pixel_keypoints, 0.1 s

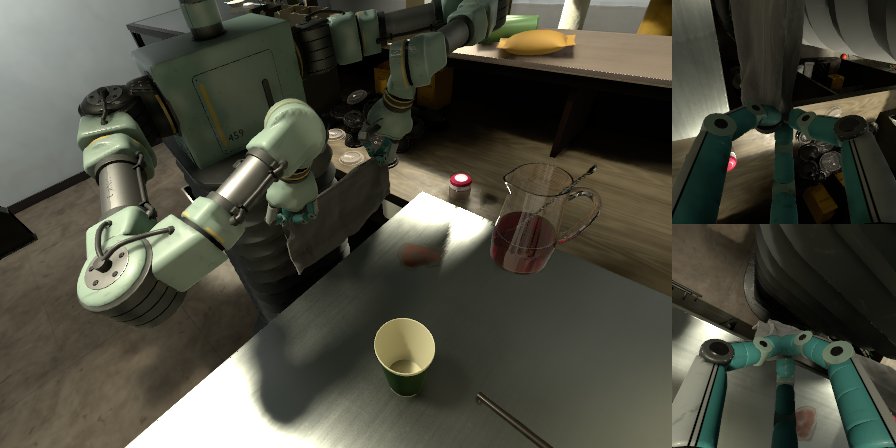R -93 -14 686, -15 49 86, 69 -57 44, 2, tips 0 -9 142, 5 -1 142, -10 8 145. L 98 -164 801, -14 49 86, -97 -26 -1, 2, tips 0 11 144, 13 -4 144, -2 -2 146. Camera 1519, -15 -72 -68

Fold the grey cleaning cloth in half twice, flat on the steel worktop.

R455435499446496494460480505t500517489i476489480m528482476 L555337500532391500550398500t500477485i471513478m531518470
